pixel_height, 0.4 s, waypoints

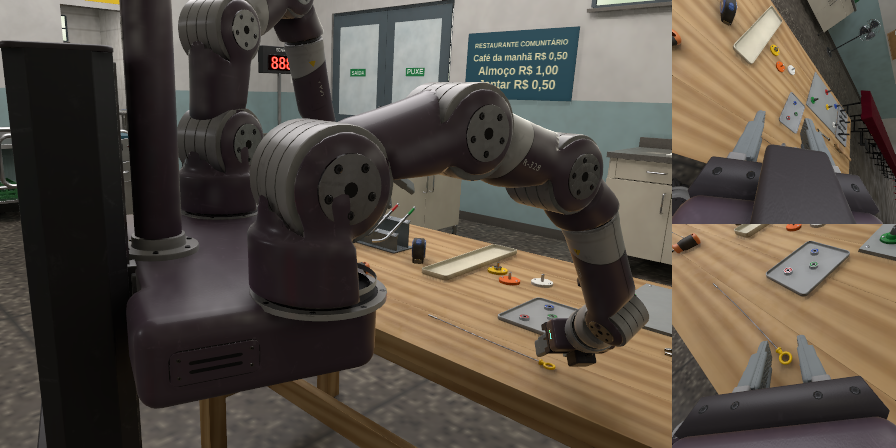R 397 439 906, -2 60 80, 100 0 3, 37. L 135 213 1155, 73 55 40, 68 -60 -42, 52. Base. Camera 482, 0 24 97, 100 -2 0

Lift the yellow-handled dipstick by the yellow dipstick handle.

R548360015500503500500 L397193270500500500500 B500500500
